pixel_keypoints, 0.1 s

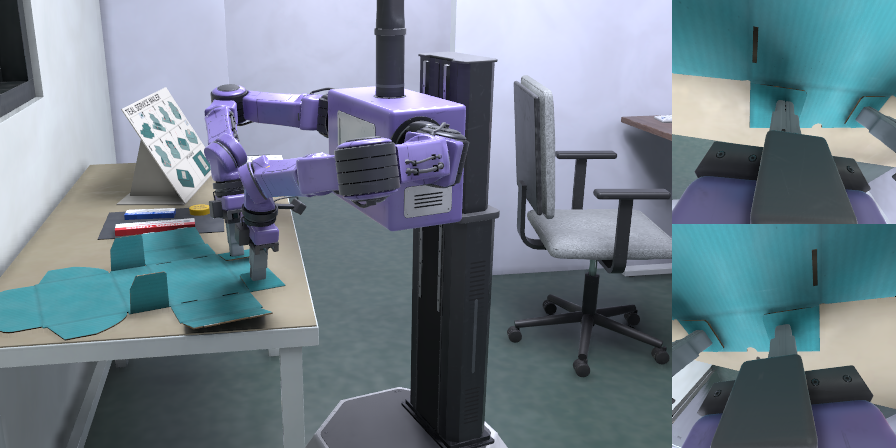R -218 57 1661, 10 99 13, -40 -8 91, 0. L -158 98 1533, -7 87 48, -40 -47 79, 0. Base. Camera 585, -2 -95 -31

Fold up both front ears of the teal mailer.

R391443500399524500396523500 L424488495420559499425572491 B500500500
